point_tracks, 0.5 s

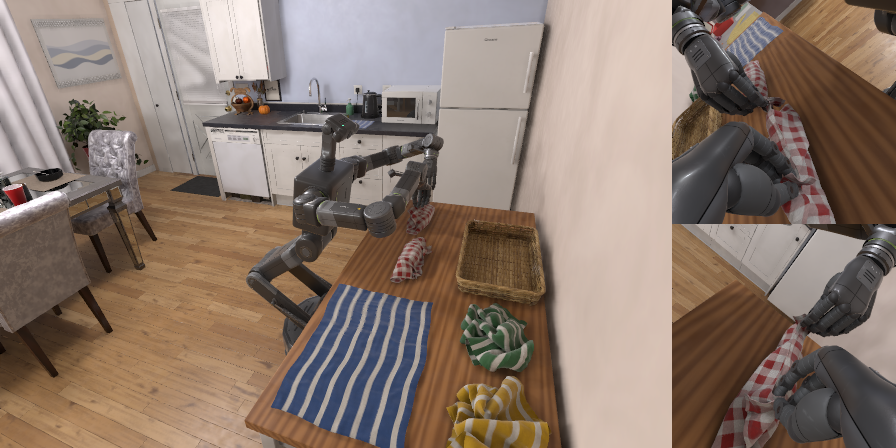R 344 -82 1576, 6 88 48, 39 -46 80, 0, tips 17 50 120, 21 63 124, 4 43 123, -13 51 122, -27 53 109. L 410 -162 1715, 6 88 47, 39 -45 80, 0, tips 16 -41 125, 21 -55 125, 4 -48 126, -13 -47 121, -28 -49 109. Base. Camera 1674, -6 -88 -48
0: (416.2, 177.9, 1.519)
1: (414.3, 205.0, 1.568)
2: (415.3, 203.0, 1.584)
3: (0.017, 0.050, 0.120)
4: (0.021, 0.063, 0.124)
5: (0.004, 0.043, 0.123)
6: (-0.013, 0.051, 0.122)
7: (-0.027, 0.053, 0.109)
10: (423.9, 163.9, 1.659)
11: (422.9, 187.6, 1.723)
12: (422.0, 189.2, 1.707)
13: (0.016, -0.041, 0.125)
14: (0.021, -0.055, 0.125)
15: (0.004, -0.048, 0.126)
16: (-0.013, -0.047, 0.121)
17: (-0.028, -0.049, 0.109)
base: (0.000, 0.000, 0.000)

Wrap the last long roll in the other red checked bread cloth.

0: (426.5, 183.4, 1.512)
1: (424.5, 210.4, 1.561)
2: (425.4, 208.4, 1.577)
3: (0.017, 0.052, 0.119)
4: (0.021, 0.059, 0.123)
5: (0.004, 0.042, 0.123)
10: (433.5, 168.9, 1.652)
11: (432.2, 192.5, 1.716)
12: (431.4, 194.1, 1.700)
13: (0.017, -0.061, 0.117)
14: (0.020, -0.047, 0.122)
15: (0.005, -0.043, 0.123)
16: (-0.013, -0.048, 0.122)
17: (-0.028, -0.050, 0.109)
